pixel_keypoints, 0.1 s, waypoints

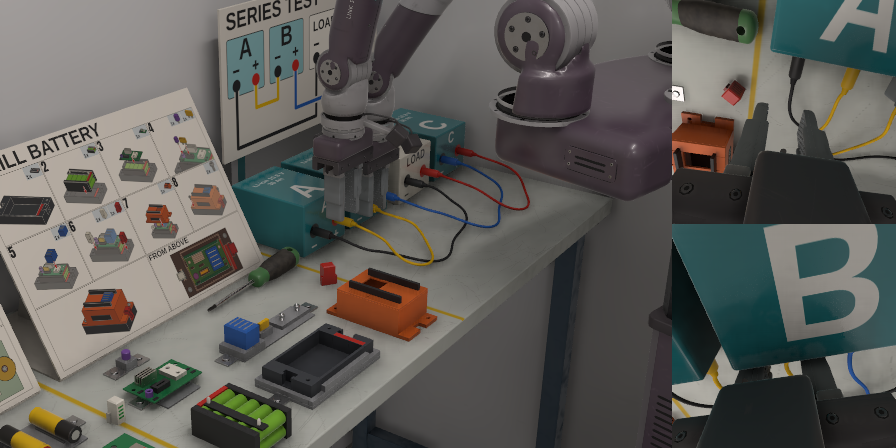R 59 -33 1798, 0 91 41, 58 -33 74, 30. L 10 -25 1651, -1 92 40, 57 -33 75, 30. Base. Camera 744, 1 -91 -40

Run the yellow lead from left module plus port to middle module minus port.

R535369500526477500542463500 L506365500515467500496482500 B499500500
